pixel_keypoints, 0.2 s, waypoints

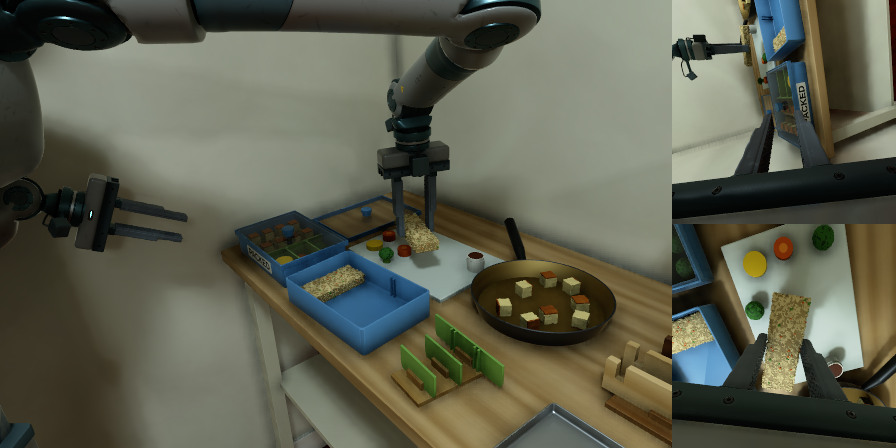R 160 6 970, 10 91 41, 98 -16 12, 49. L -305 6 924, 85 19 49, -30 94 18, 30. Base. Camera 512, -9 -91 -41

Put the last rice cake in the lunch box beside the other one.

R561430475546516485579515467 L275485500 B500500501
